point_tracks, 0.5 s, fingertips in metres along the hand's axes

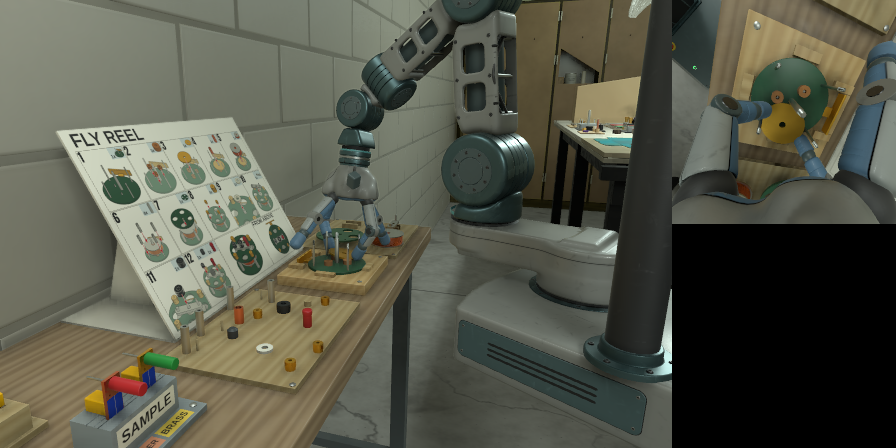R 15 47 959, -12 99 11, -70 -17 70, 50, tips 0 -35 156, 121 0 140, 0 34 156, -122 0 140. Base. Camera 317, -1 -97 -25
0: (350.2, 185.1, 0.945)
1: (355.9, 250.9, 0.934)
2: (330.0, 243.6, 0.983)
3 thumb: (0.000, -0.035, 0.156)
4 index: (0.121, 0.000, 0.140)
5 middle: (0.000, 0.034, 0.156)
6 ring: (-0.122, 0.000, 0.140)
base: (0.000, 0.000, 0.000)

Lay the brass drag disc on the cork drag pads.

0: (348.5, 171.5, 0.937)
1: (351.9, 236.6, 0.936)
2: (333.2, 231.8, 0.971)
3 thumb: (0.000, -0.026, 0.154)
4 index: (0.108, 0.000, 0.149)
5 middle: (0.000, 0.020, 0.152)
6 ring: (-0.109, 0.000, 0.150)
base: (0.000, 0.000, 0.001)
